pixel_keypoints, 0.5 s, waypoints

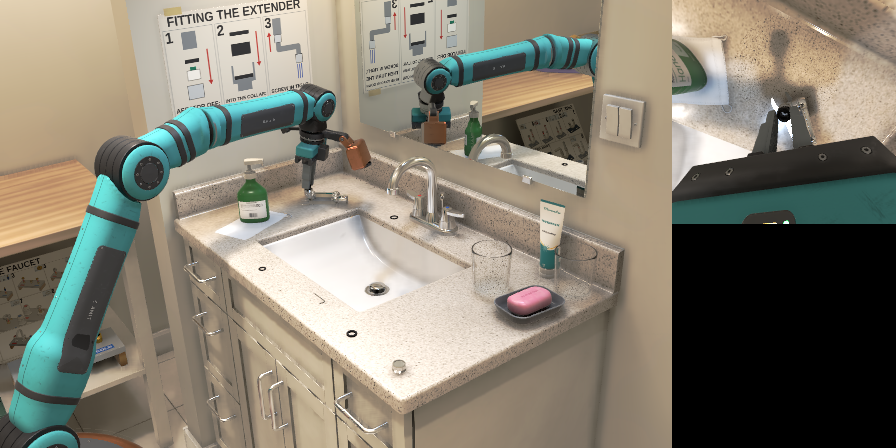R -76 -112 1920, -11 88 47, 32 -42 85, 18. Base. Camera 733, -6 -91 -41

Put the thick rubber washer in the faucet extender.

R476377501470441503474436499 B500500500
